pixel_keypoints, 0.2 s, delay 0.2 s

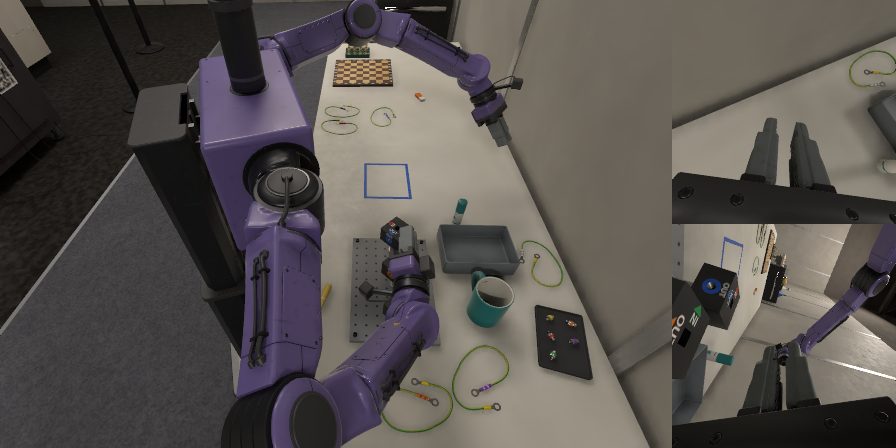R 156 23 755, 11 -73 67, -49 -63 -60, 11. L 483 -243 1008, 53 80 27, -63 59 -51, 17. Base. Camera 756, -3 -68 -73

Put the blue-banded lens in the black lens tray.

R573585499573521496569511501 L649318498664379498669370498 B500500514
